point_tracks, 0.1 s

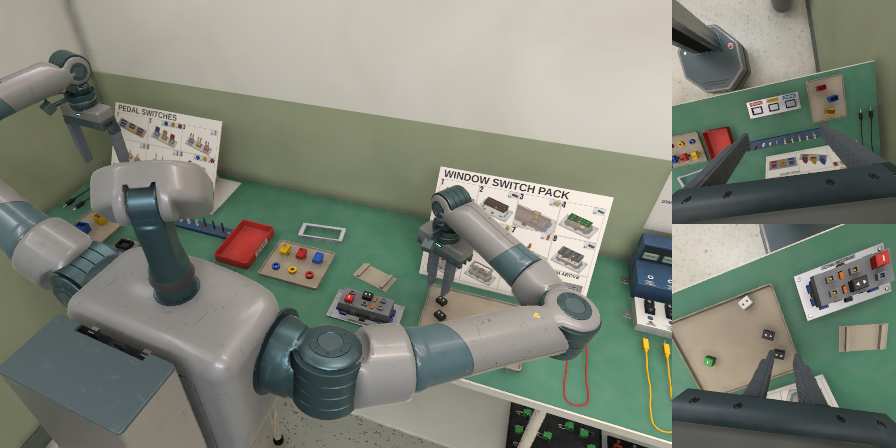R 259 155 1238, 2 77 64, -65 -47 59, 34. L -607 -162 1295, 3 77 64, -91 -25 34, 128. Base. Camera 992, -3 -77 -64
0: (443.0, 249.3, 1.161)
1: (445.8, 289.9, 1.222)
2: (429.3, 278.3, 1.254)
10: (90.0, 120.9, 1.218)
11: (85.3, 156.0, 1.320)
12: (127.1, 167.7, 1.270)
base: (0.000, 0.000, 0.000)

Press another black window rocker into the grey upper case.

0: (448.1, 253.2, 1.171)
1: (450.7, 293.4, 1.231)
2: (434.7, 281.4, 1.264)
10: (89.9, 120.9, 1.218)
11: (85.2, 156.0, 1.320)
12: (127.0, 167.7, 1.270)
